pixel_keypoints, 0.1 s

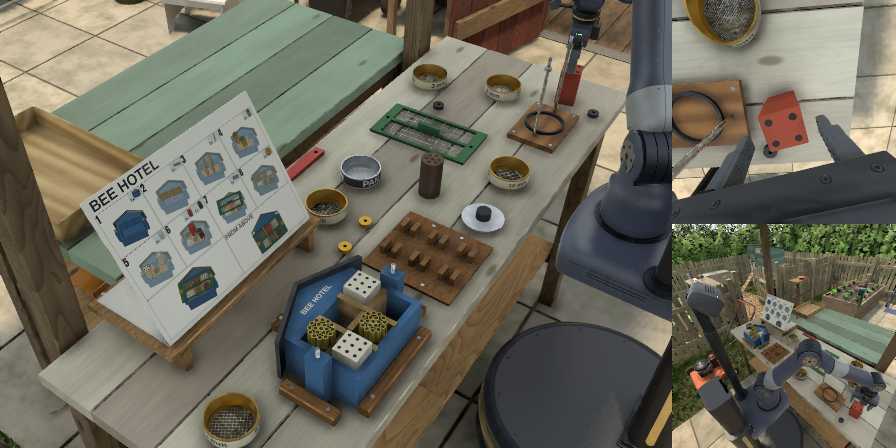R 629 -430 1982, 0 74 67, 38 -62 69, 76. Base. Camera 1139, 0 -74 -67

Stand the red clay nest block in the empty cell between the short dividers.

R743205507730280507736254507
